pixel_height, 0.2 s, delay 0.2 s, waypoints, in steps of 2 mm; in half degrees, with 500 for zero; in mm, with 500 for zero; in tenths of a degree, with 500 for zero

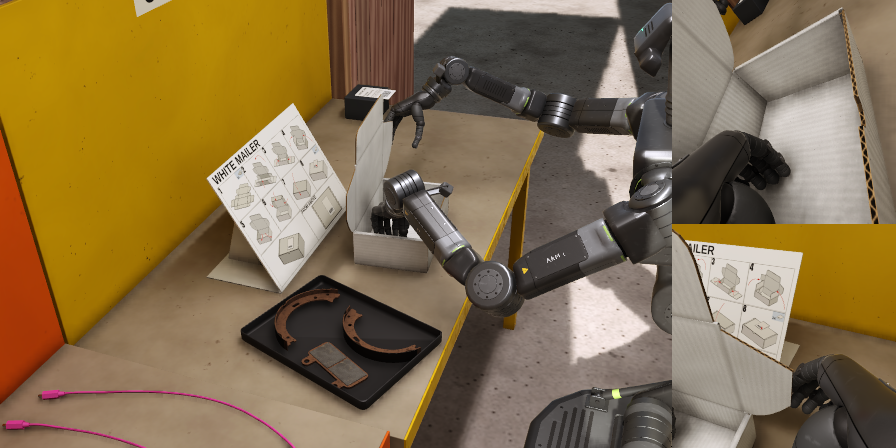R 125 848 1773, -18 82 -54, -95 -1 30, 54, tips 15 12 124, 21 82 125, 4 81 125, -13 82 121, -28 84 109. L 97 993 1541, -1 100 0, 22 0 -98, 54, tips 15 -12 124, 21 -80 125, 4 -81 125, -12 -82 121, -27 -84 109. Base. Camera 1810, -3 52 85, 100 5 0

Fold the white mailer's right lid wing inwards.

R419149477500499499499t500500500i500499500m500500500r500501500l500500500 L397244403499500499502t500499500i500499500m500499500r500500500l500500500 B500501500
